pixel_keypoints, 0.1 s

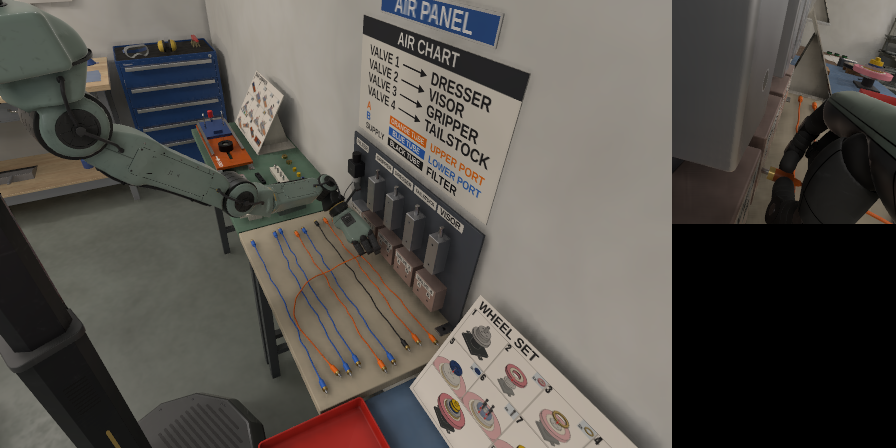R 122 89 1292, 46 75 47, 31 35 -88, 0, tips 23 43 129, 25 68 130, 8 54 76, -14 52 68. Base. Camera 889, 1 -80 -60

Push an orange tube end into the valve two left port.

R522497501537537501540541501t502511494i501488493m500500500r500500500
